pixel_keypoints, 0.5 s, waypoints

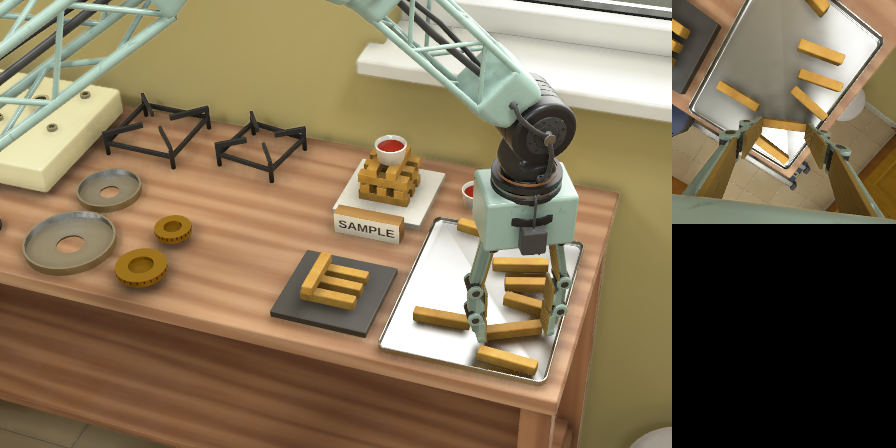R 250 135 1573, 4 78 62, 99 -10 6, 83. Base. Camera 1131, -4 -78 -62

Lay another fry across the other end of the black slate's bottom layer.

R661504491621601497693607485 B500500500
